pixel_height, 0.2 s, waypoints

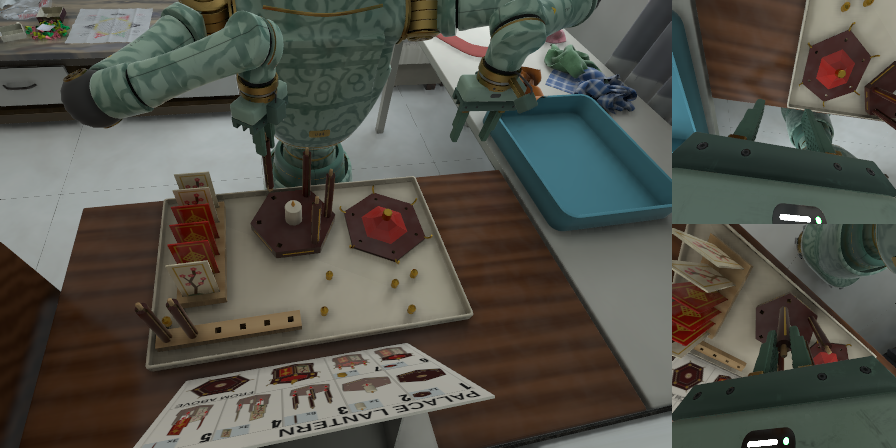R -106 509 564, 1 100 -1, 47 0 88, 17. L 308 471 589, 1 100 0, -99 1 -11, 52. Base. Camera 721, 6 80 59, 100 -7 0

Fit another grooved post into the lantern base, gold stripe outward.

R267147193501498500483 L469133249 B500500500
